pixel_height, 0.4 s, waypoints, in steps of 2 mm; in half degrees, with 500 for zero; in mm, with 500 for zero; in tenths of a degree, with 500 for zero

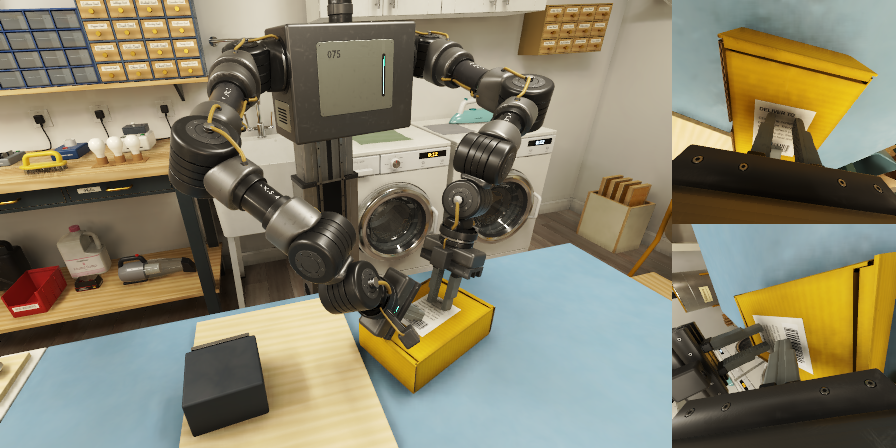R 132 460 513, 61 66 44, -53 75 -39, 0. L 187 461 551, -21 96 -20, 59 -4 -81, 24. Base. Camera 1304, -2 45 89, 100 5 0

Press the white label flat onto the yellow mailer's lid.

R402319426500501501500 L440296425501500500501 B500500500
